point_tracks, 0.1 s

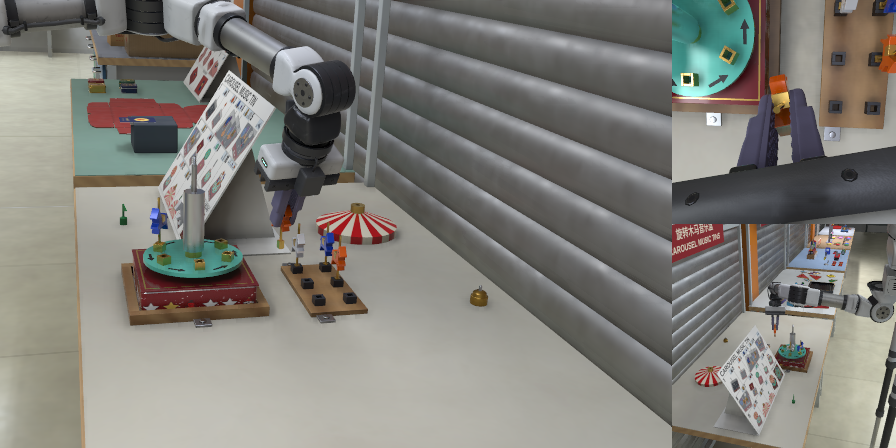R -77 -11 1169, -27 73 63, 85 -12 51, 11. Base. Camera 509, 7 -95 -31
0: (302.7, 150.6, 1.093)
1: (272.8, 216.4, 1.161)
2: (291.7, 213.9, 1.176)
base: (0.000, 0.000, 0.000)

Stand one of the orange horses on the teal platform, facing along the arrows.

0: (267.2, 139.9, 1.082)
1: (238.9, 207.0, 1.148)
2: (250.9, 205.2, 1.160)
